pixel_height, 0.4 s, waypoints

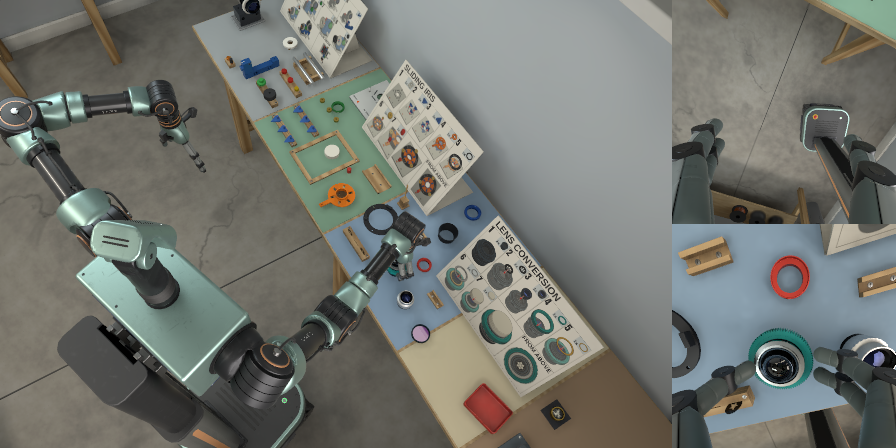R 210 1479 646, 0 100 1, 29 1 -96, 59, tips 0 -38 136, 12 38 139, -12 38 139. L -420 1261 890, 0 100 0, 76 0 -65, 126, tips 0 75 145, 12 -74 147, -12 -74 147. Base. Camera 1535, 1 88 47, 100 -1 0

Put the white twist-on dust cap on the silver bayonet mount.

R398259081499500500501t500499501i500500500m500500500 L183153274 B500500500
